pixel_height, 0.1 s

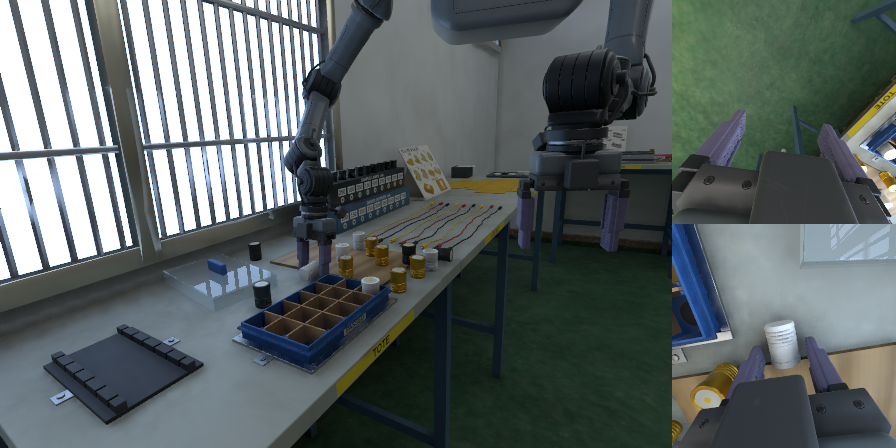R -72 310 843, -8 99 -11, -81 0 58, 54. L 313 162 496, 0 100 0, -96 0 27, 94. Base. Camera 332, -1 24 97, 100 6 0

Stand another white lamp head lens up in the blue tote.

R314267021487500510500 L565239171 B500500500
